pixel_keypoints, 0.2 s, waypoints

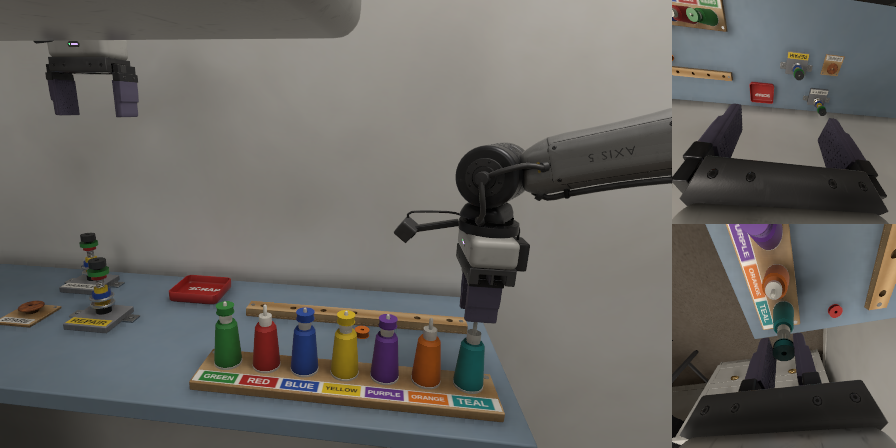R 185 108 539, -2 96 27, 12 -27 96, 25. L -365 -176 629, -2 96 27, -98 -8 19, 94. Base. Camera 378, 2 -96 -27

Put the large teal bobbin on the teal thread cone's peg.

R649495503642637509635616498 B500500500
